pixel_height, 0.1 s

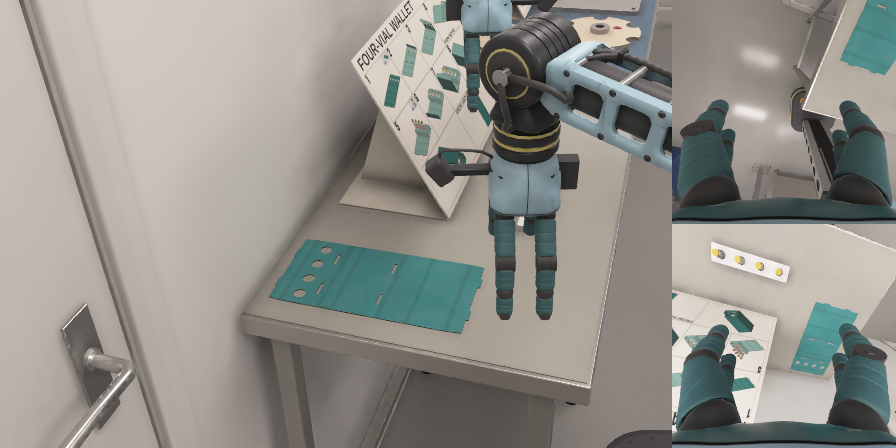R 168 506 1047, 0 100 0, -10 0 -100, 112, tips 19 -66 131, 19 66 131, -19 66 131, -19 -66 131. L 143 519 650, 0 100 0, 10 0 100, 112, tips 19 66 131, 19 -66 131, -19 -66 131, -19 66 131. Base. Camera 765, -5 57 82, 100 8 0

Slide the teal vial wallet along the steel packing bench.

R484079258 L518261246 B515555499
